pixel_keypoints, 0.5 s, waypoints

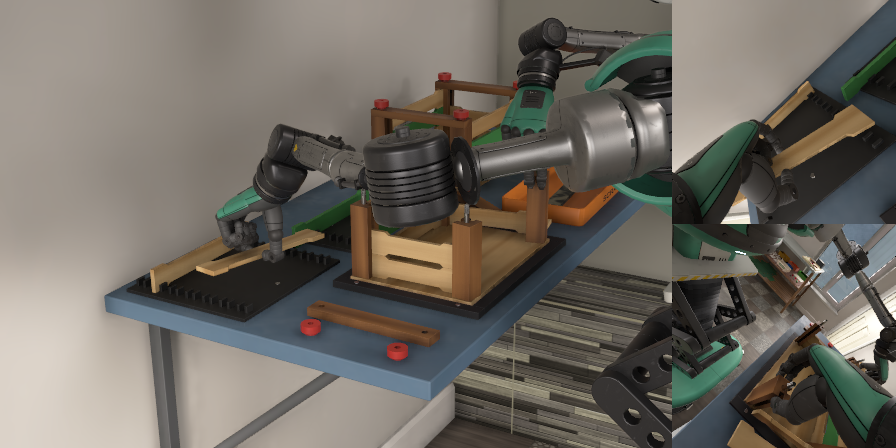R 315 -74 1743, 4 94 34, -33 34 -88, 24, tips 15 26 124, 23 66 125, 6 66 125, -10 40 58, -21 40 53. L -118 54 1656, 2 94 35, 76 21 -61, 13, tips 18 -27 106, 18 -65 108, 6 -45 63, -10 -43 56, -22 -42 51. Base. Camera 667, -3 -94 -35

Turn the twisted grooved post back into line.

R701316500699423497700431503t501508499i499496499m500496499r499502498l500501498 L416438500425554502415550498t499498499i501506498m500500500r500500500l501500501 B500500500
